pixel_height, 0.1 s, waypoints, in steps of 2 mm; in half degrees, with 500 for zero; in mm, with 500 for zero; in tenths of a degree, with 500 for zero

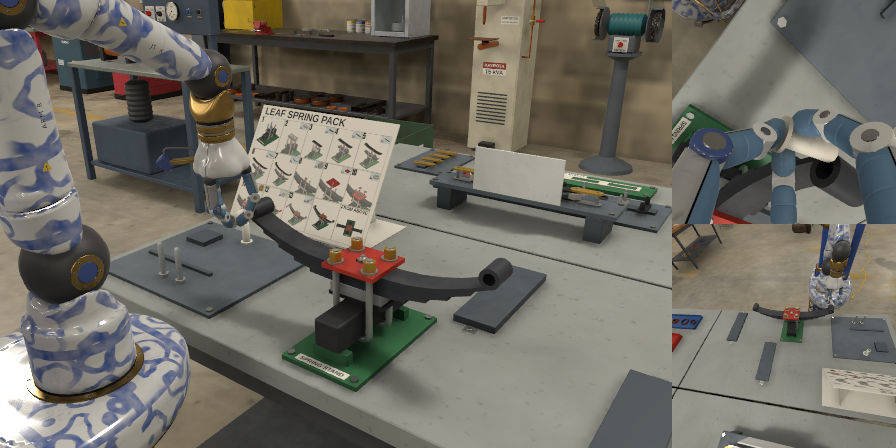R -188 389 989, 4 99 10, 40 -11 91, 8, tips 0 -4 145, 14 7 146, -14 7 146. Base. Camera 1441, -1 38 93, 100 2 0

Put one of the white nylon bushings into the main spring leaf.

R231218527500500500492t500503498i488497495m512497494 B500500500
